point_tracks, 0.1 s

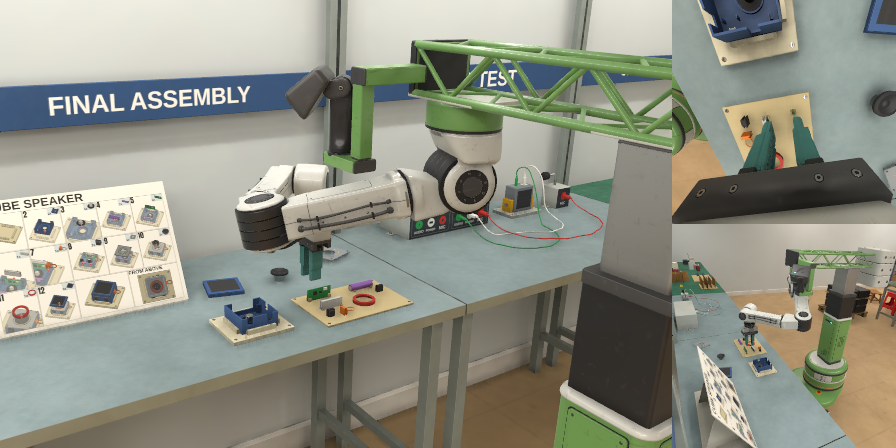R -60 114 1691, -3 95 31, -56 -28 78, 27. Base. Camera 732, 3 -95 -31
0: (310.7, 223.2, 1.653)
1: (315.1, 274.5, 1.672)
2: (304.6, 268.0, 1.709)
base: (0.000, 0.000, 0.000)

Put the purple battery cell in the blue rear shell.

0: (328.8, 219.8, 1.687)
1: (333.0, 270.2, 1.706)
2: (322.3, 263.8, 1.743)
